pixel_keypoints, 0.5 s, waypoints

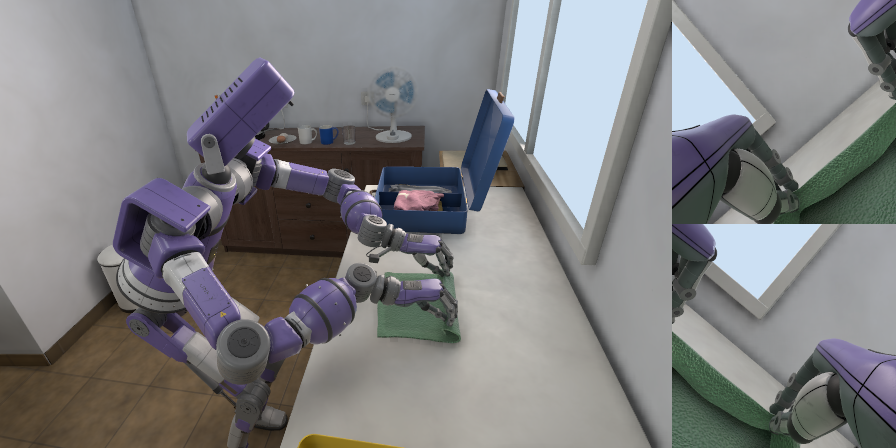R 256 210 896, 63 72 27, 76 -54 -35, 0, tips 15 39 125, 22 53 126, 2 51 125, -13 47 122. L 291 127 1038, 64 72 27, -71 40 58, 0, tips 16 -37 124, 21 -52 126, 3 -50 125, -13 -47 122. Base. Camera 690, -7 -87 -49

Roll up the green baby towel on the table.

R572592517604643507612636507t504538480i497475488m502490495r500501500 L576532515604578506609573506t504464481i497525487m502510495r500499500 B500500500
